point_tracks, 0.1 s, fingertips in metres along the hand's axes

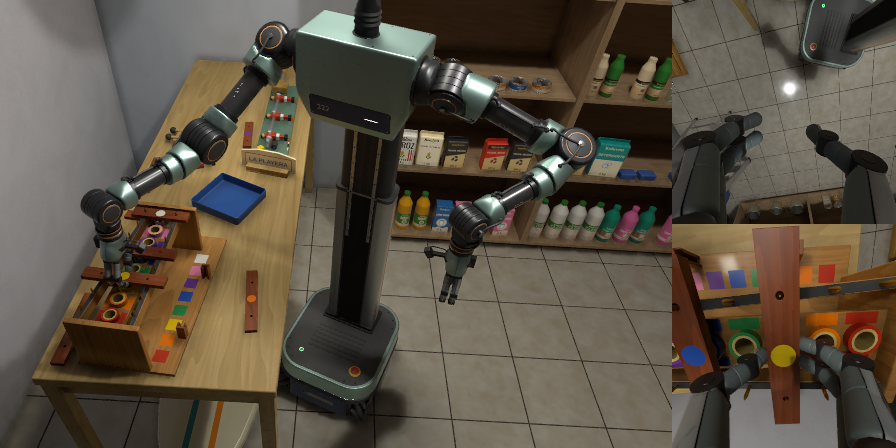R -555 134 1373, -6 74 68, -11 67 -74, 31, tips 0 -25 145, 12 23 147, -12 23 147. L 290 168 1351, -6 74 67, 28 -64 72, 48, tips 0 33 145, 12 -32 146, -12 -31 147. Base. Camera 1260, 5 -74 -67
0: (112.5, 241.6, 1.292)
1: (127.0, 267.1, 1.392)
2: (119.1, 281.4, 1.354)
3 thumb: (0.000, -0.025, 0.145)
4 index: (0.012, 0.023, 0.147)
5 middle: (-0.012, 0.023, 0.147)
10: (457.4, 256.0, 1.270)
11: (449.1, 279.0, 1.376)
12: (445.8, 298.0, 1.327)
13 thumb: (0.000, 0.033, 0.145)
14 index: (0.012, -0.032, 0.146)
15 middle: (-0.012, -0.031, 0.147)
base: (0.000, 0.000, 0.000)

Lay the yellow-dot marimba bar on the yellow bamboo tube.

0: (113.3, 243.5, 1.297)
1: (126.6, 270.8, 1.391)
2: (120.9, 281.2, 1.364)
3 thumb: (0.000, -0.023, 0.145)
4 index: (0.012, 0.022, 0.146)
5 middle: (-0.012, 0.022, 0.146)
10: (457.3, 256.0, 1.270)
11: (449.1, 278.9, 1.376)
12: (445.7, 298.1, 1.327)
15 middle: (-0.012, -0.032, 0.147)
